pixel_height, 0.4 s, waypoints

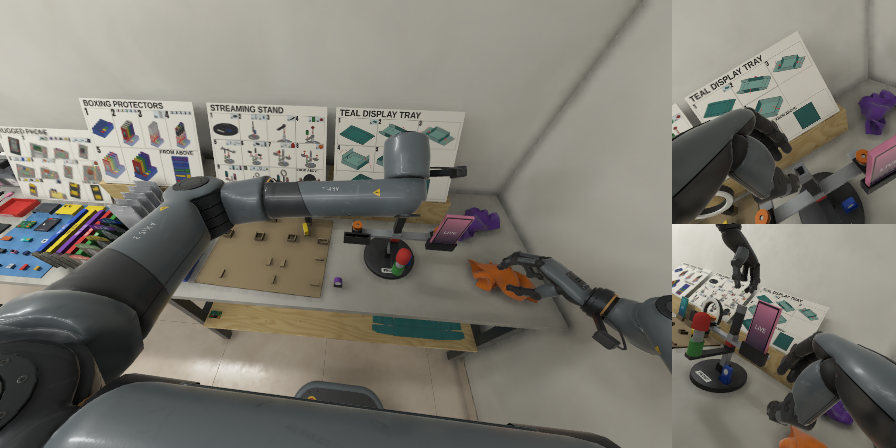R 439 521 262, -45 81 37, -20 -49 85, 37, tips 17 20 123, 26 73 124, 6 73 125, -13 40 66. L 183 395 425, 20 98 1, -13 4 -99, 29, tips 17 -24 123, 26 -69 124, 6 -69 125, -13 -40 66. Head 6 50. Camera 708, 0 77 64, 100 0 0

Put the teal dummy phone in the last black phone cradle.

R508276186t499499500i500500500m500501500r500500500 L345190283499500507501t500500501i500500500m500500499r500500500
